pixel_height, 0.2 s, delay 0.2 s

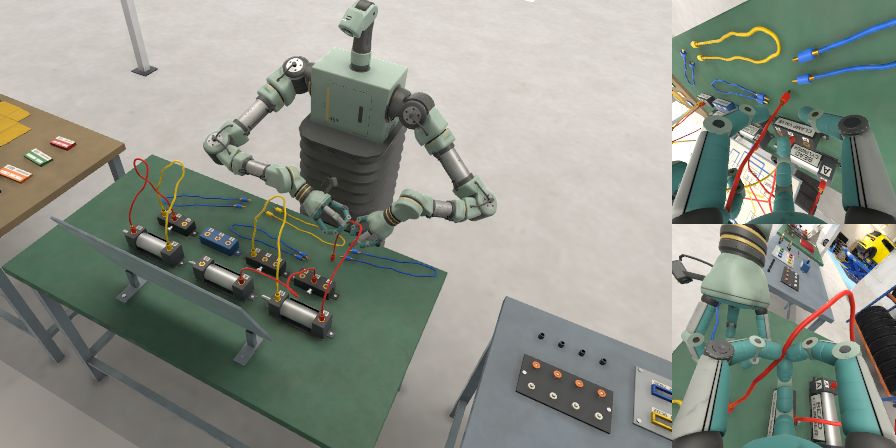R 88 1020 987, 80 35 -49, -53 0 -85, 6, tips 0 -11 132, 8 6 132, -9 6 131. L 130 1120 1027, -61 79 7, 78 62 -9, 40, tips 0 28 147, 24 -14 146, -24 -14 147. Base. Camera 1234, 4 71 70, 100 -6 0

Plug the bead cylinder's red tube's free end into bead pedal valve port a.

R345226217500500500494t500503498i497497497m504497497 L355239113500500500499i500500500m499500500 B500500500
